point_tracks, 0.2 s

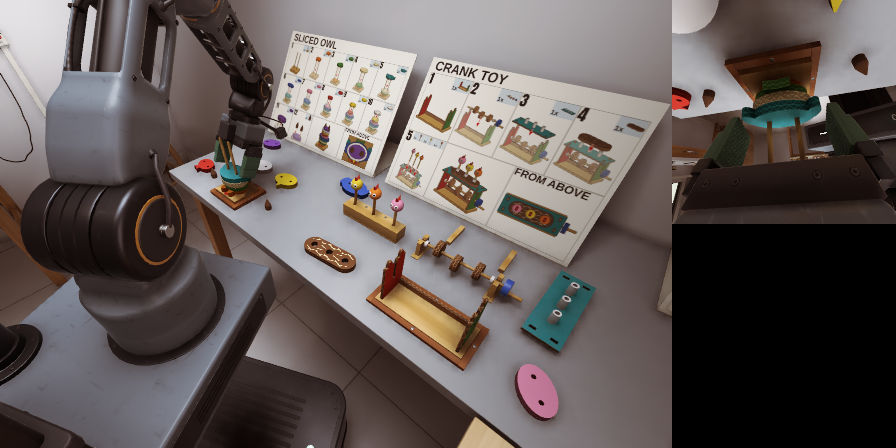R -236 -139 760, -30 90 33, 74 44 -52, 94. Base. Camera 1227, -2 -75 -67
0: (244.6, 111.9, 0.721)
1: (220.3, 155.6, 0.789)
2: (248.4, 172.4, 0.731)
base: (0.000, 0.000, 0.000)

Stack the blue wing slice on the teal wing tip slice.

0: (254.9, 100.7, 0.706)
1: (232.9, 145.9, 0.784)
2: (261.2, 162.7, 0.724)
